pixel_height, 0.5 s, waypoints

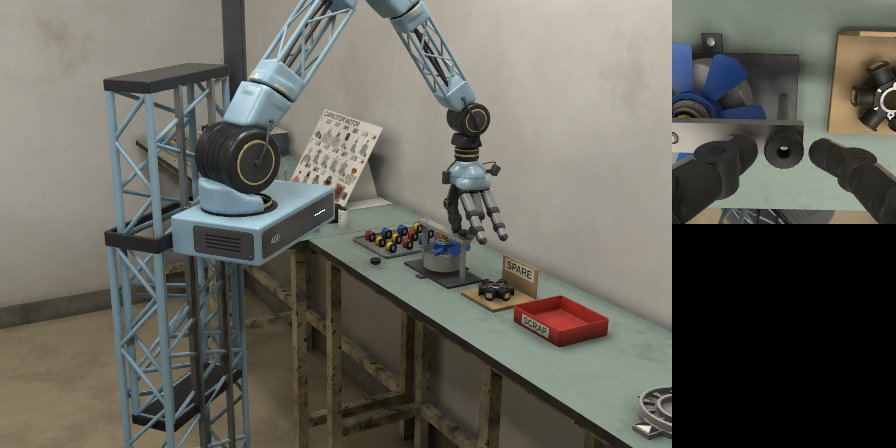R 316 644 2040, 0 100 0, 43 0 -90, 36, tips 0 -31 176, 30 122 160, 0 28 178, -30 122 159. Base. Camera 793, 0 30 96, 100 1 0

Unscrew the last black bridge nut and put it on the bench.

R463227149499568500500t500500500i500504496m500501500r500504497 B500500500
